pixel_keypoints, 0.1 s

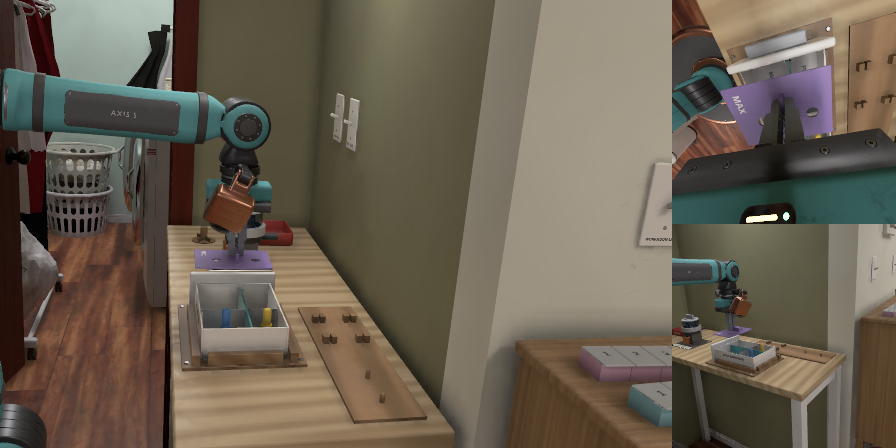R -179 43 1221, -9 96 26, 97 3 23, 5. Camera 500, 9 -96 -25

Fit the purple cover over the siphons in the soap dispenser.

R411457447402559448412560447
